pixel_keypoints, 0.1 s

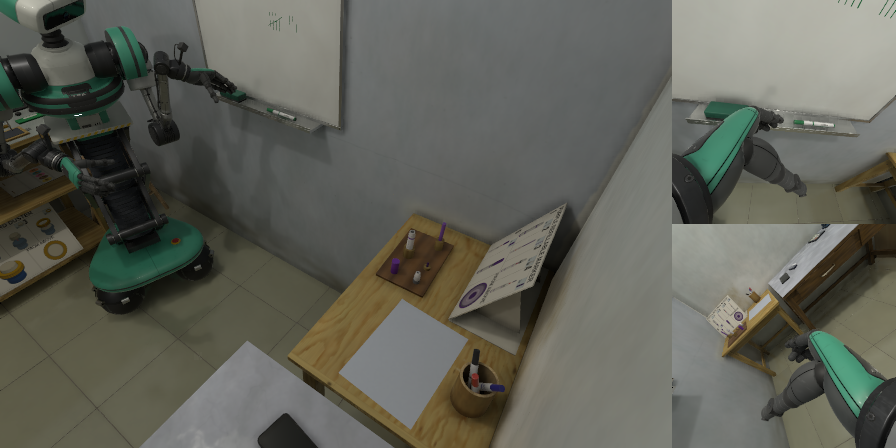R -715 -158 1216, 87 -1 49, 33 76 -56, 91, tips 15 -12 123, 19 105 124, 4 83 122, -13 90 122, -28 97 106. L -405 -475 1398, 68 68 26, -35 62 -71, 96, tips 15 12 123, 21 -106 124, 4 -106 125, -13 -107 122, -28 -104 102. Base. Camera 916, 1 -75 -66

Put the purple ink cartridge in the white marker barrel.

R229421500275410495275440505i497500500m502459456r503450448l507439468 L364266500
